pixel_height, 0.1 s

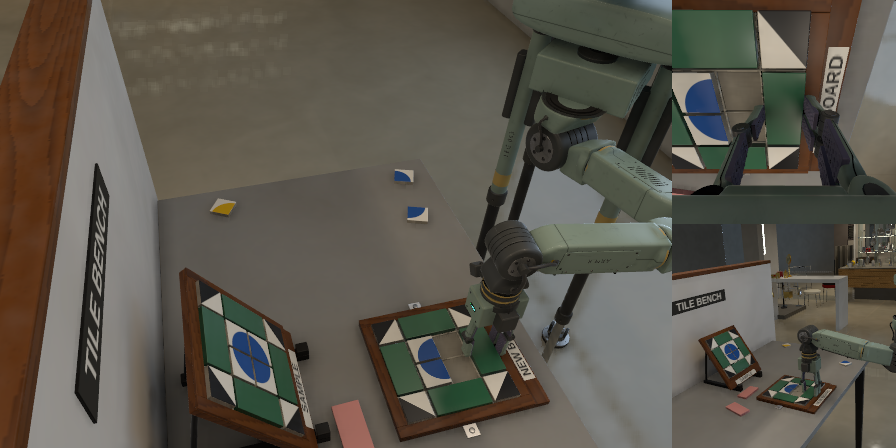R 269 850 585, 0 100 0, 97 0 25, 47. Base. Camera 885, 0 69 73, 100 0 0

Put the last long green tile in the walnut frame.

R482343033499500500515 B500500500
